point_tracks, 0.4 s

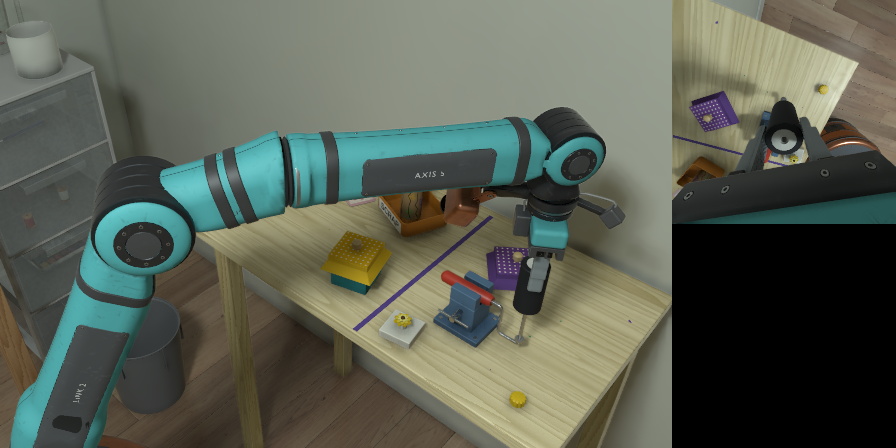R 303 73 1061, 0 78 62, -18 61 -77, 43. Camera 902, -1 -78 -62
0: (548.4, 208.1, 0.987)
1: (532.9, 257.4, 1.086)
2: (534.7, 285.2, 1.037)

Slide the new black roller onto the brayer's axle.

0: (541.0, 239.6, 1.023)
1: (526.8, 286.2, 1.119)
2: (528.1, 310.8, 1.076)
